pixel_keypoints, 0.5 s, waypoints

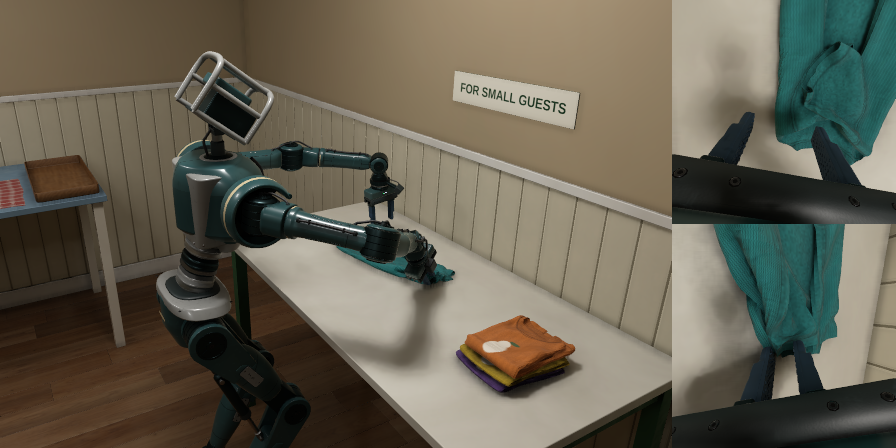R 287 165 1819, 37 54 75, 48 -81 34, 23. L 163 -19 2078, 8 90 43, -84 29 -45, 66. Base. Camera 874, 0 -92 -38

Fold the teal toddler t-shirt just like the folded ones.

R580552498588586500592575497 B500500500
